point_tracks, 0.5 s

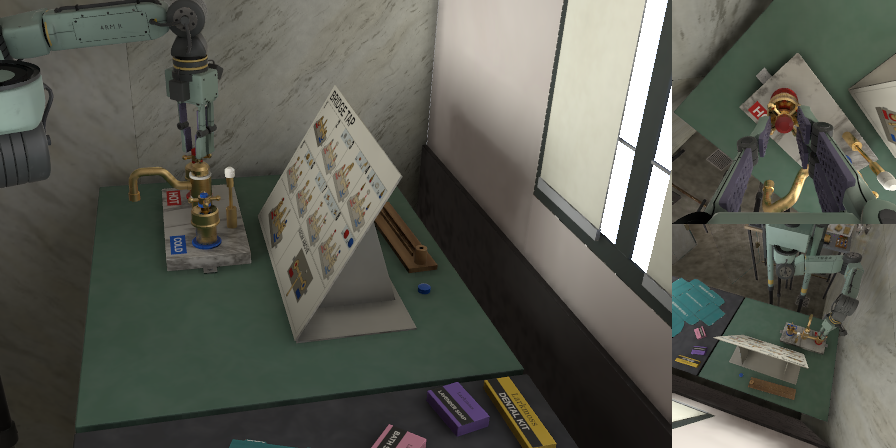R -269 -153 1491, -2 89 46, 88 24 -41, 30. Base. Camera 1456, 2 -89 -46
0: (190.8, 82.6, 1.436)
1: (184.4, 140.7, 1.502)
2: (205.3, 145.8, 1.481)
base: (0.000, 0.000, 0.000)

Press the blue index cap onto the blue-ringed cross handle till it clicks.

0: (200.7, 65.6, 1.411)
1: (193.1, 125.3, 1.478)
2: (215.7, 130.6, 1.456)
